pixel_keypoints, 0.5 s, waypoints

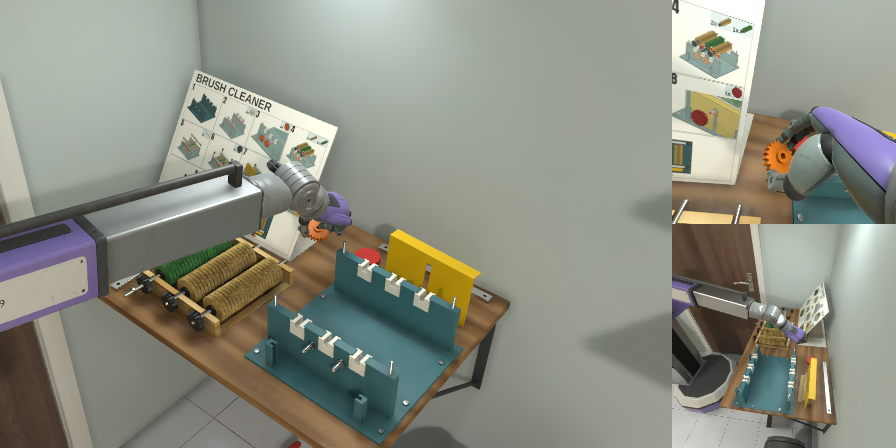R -35 8 1415, -25 58 78, 83 -28 48, 36, tips 15 19 121, 24 70 123, 6 71 122, -8 29 69, -16 30 59. Base. Camera 955, 5 -81 -59

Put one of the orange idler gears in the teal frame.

R501484409466493432487498424t501518496i498491499m500491498r500500495l500501498 B500500500
